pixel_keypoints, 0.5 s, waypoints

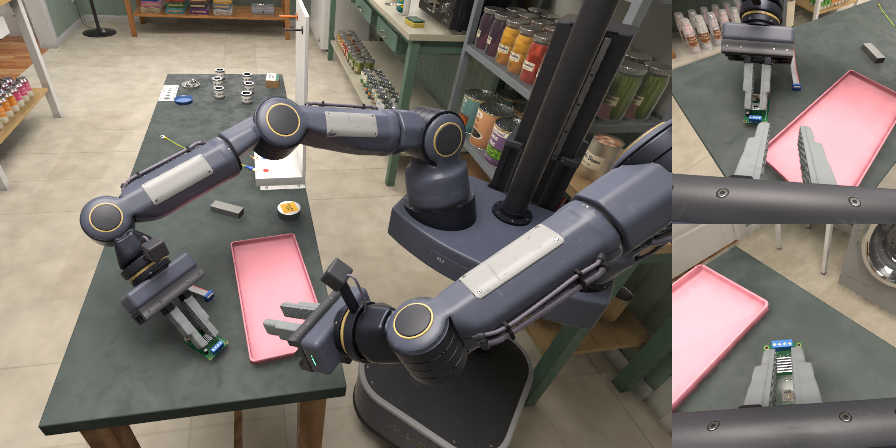R -204 173 647, 60 79 11, -54 50 -67, 13. L -76 131 580, -76 4 64, 55 -49 68, 26. Camera 584, 7 -77 -63

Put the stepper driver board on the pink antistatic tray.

R320578505379653512357683499 L504656506448626505427658505
